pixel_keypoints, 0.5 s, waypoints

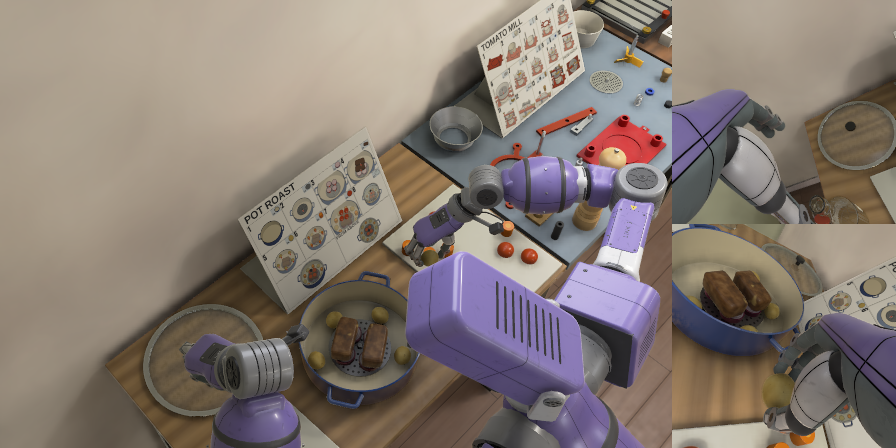R 208 72 1587, 1 58 81, -97 21 -14, 34, tips 15 22 124, 24 72 125, 6 70 125, -10 42 56. L -170 236 1101, 1 59 81, 81 47 -35, 96, tips 15 12 123, 23 -106 124, 6 -106 125, -10 -40 67. Base. Camera 2196, -1 -58 -81

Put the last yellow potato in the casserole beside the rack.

R555608437561650439542651443t501507499i499497500m500497499r500500500 L378674500t500500500i499500500m500500500r500500500 B500500500
